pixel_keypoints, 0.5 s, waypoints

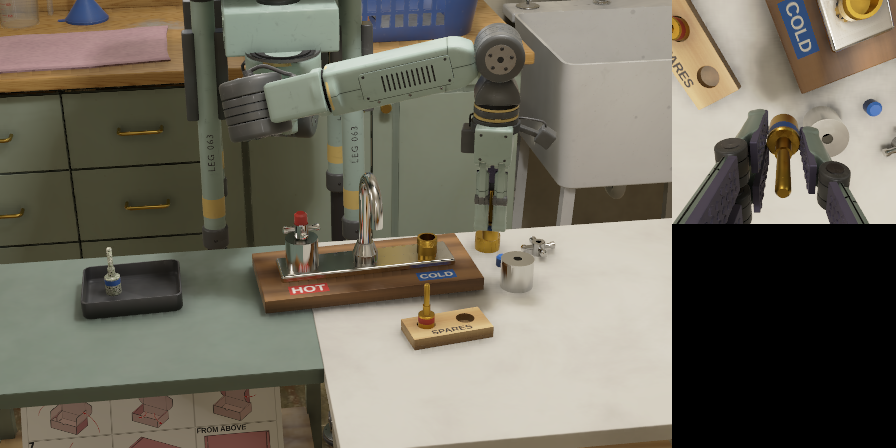R 228 -14 1615, 2 90 43, 20 -42 88, 22. Camera 838, -2 -90 -44

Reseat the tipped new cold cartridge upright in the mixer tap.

R618353529620470532611458525
